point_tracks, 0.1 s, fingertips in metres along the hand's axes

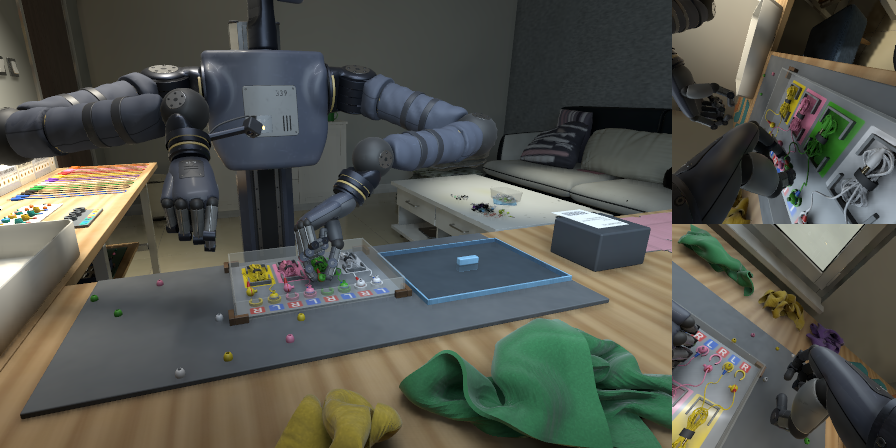R -189 37 614, 2 95 30, 30 28 -91, 11, tips 17 29 106, 17 66 108, 6 43 74, -10 40 66, -21 39 60. L -27 83 693, 7 99 -15, 99 -5 12, 2, tips 15 -34 124, 16 -58 125, 7 -44 66, -10 -41 58, -22 -41 53. Base. Camera 324, -2 -95 -30
0: (199.8, 168.2, 0.578)
1: (209.0, 244.3, 0.628)
2: (209.3, 251.2, 0.600)
3 thumb: (0.017, 0.029, 0.106)
4 index: (0.017, 0.066, 0.108)
5 middle: (0.006, 0.043, 0.074)
6 ring: (-0.010, 0.040, 0.066)
7 little: (-0.021, 0.039, 0.060)
10: (314.8, 202.9, 0.712)
11: (325.8, 271.7, 0.695)
12: (312.8, 272.6, 0.692)
13 thumb: (0.015, -0.034, 0.124)
14 index: (0.016, -0.058, 0.125)
15 middle: (0.007, -0.044, 0.066)
16 ring: (-0.010, -0.041, 0.058)
17 little: (-0.022, -0.041, 0.053)
base: (0.000, 0.000, 0.000)

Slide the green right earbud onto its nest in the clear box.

0: (199.6, 168.3, 0.577)
1: (208.8, 244.3, 0.628)
2: (209.1, 251.3, 0.600)
4 index: (0.017, 0.065, 0.108)
5 middle: (0.006, 0.043, 0.075)
10: (315.9, 206.5, 0.716)
11: (325.1, 275.2, 0.696)
12: (313.4, 275.8, 0.694)
13 thumb: (0.016, -0.041, 0.122)
14 index: (0.017, -0.052, 0.123)
17 little: (-0.021, -0.041, 0.053)
